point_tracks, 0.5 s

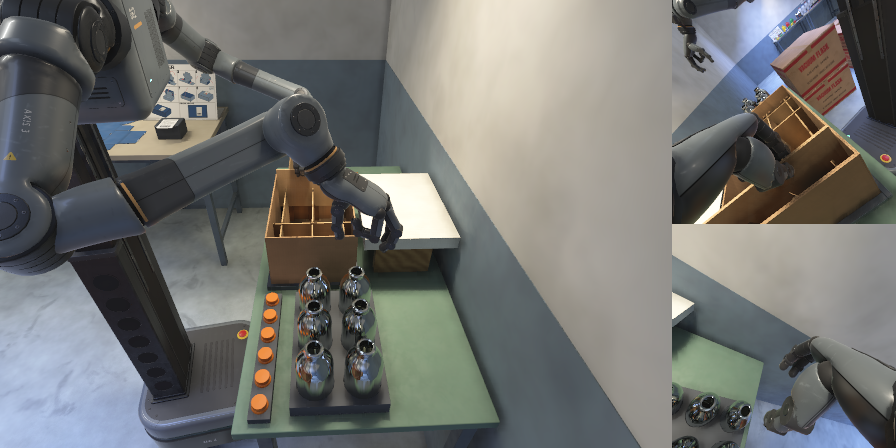R 45 21 605, -2 80 61, 97 16 -18, 62, tips 17 8 123, 27 86 125, 6 86 124, -13 40 67. L -123 -180 1216, 0 84 54, 0 -54 84, 0, tips 17 -38 123, 24 -53 125, 6 -53 124, -14 -42 57. Base. Camera 832, 1 -79 -61
0: (366.1, 173.8, 0.533)
1: (338.1, 231.5, 0.613)
2: (385.0, 239.3, 0.598)
3: (0.017, 0.008, 0.123)
4: (0.027, 0.086, 0.125)
5: (0.006, 0.086, 0.124)
6: (-0.013, 0.040, 0.067)
10: (297.3, 137.1, 1.151)
11: (299.5, 169.7, 1.225)
12: (299.0, 172.1, 1.208)
13: (0.017, -0.038, 0.123)
14: (0.024, -0.053, 0.125)
15: (0.006, -0.053, 0.124)
16: (-0.014, -0.042, 0.057)
base: (0.000, 0.000, 0.000)

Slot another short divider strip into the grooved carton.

0: (366.1, 174.0, 0.533)
1: (338.1, 231.6, 0.613)
2: (384.9, 239.4, 0.598)
10: (297.6, 152.4, 1.155)
11: (299.7, 179.7, 1.247)
12: (299.3, 183.3, 1.232)
13: (0.021, -0.066, 0.111)
14: (0.023, -0.037, 0.117)
15: (0.006, -0.039, 0.116)
16: (-0.013, -0.042, 0.057)
